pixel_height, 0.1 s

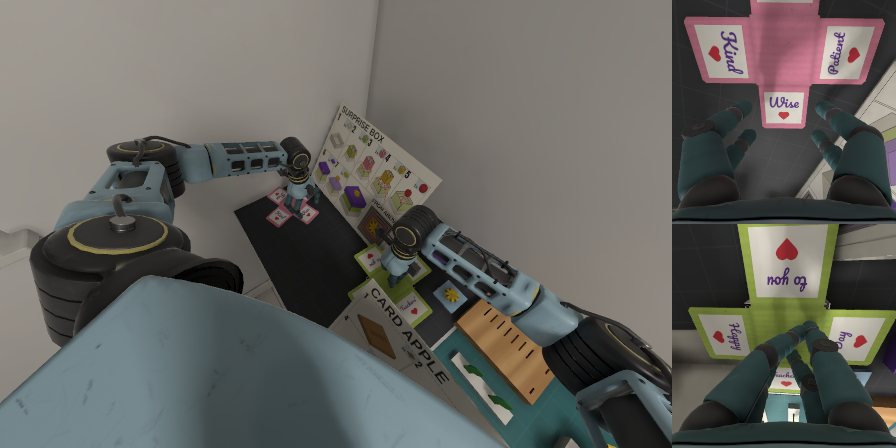R 151 595 213, -2 99 -10, 83 7 55, 0, tips 19 18 129, 19 28 141, -19 10 139, -19 -10 139. L -109 616 471, 0 100 0, 61 0 79, 65, tips 19 41 131, 19 -41 131, -19 -41 131, -19 41 131. Base. Camera 664, 0 84 54, 100 0 0

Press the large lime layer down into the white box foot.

R389275058493500501500t500515486i500487499m500500500r500500500 L304209025500500500501t500501500i500499500m500499500r500501500 B500500500
